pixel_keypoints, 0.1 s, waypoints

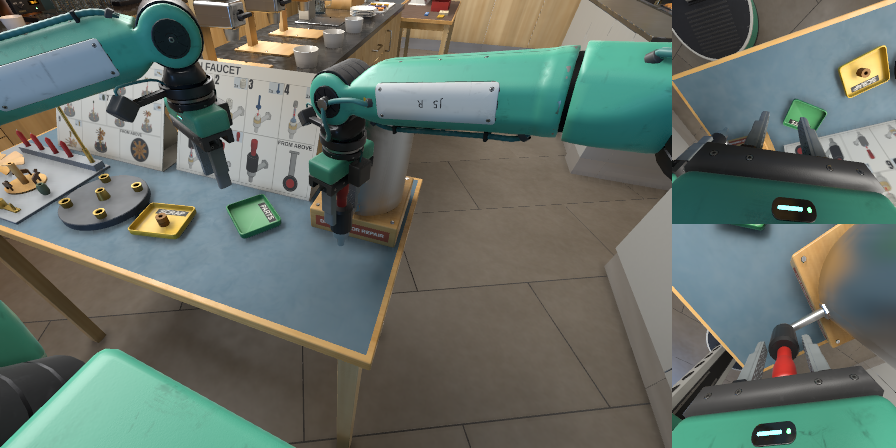R 10 -27 561, -1 72 69, 64 -53 56, 52. L -203 -85 523, 0 72 69, -68 -50 53, 43. Camera 508, 0 -73 -69

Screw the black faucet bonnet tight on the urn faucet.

R507388498491493494517461500 L357318500371412500390435501
